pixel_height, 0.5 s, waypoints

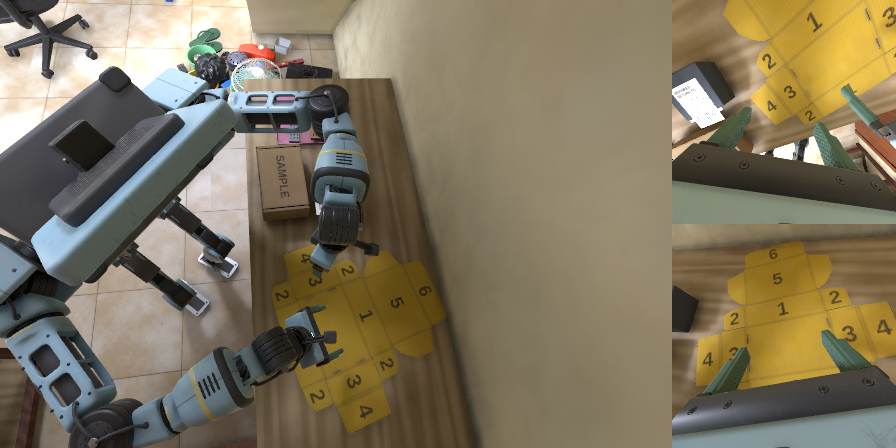R 92 881 70, 59 77 25, 40 0 -92, 100. L 79 806 237, 0 100 0, -48 0 -88, 87. Base. Camera 1022, 11 92 37, 99 -12 0

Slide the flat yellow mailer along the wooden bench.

R330332036499492499500 L355263185500464497426 B500500500
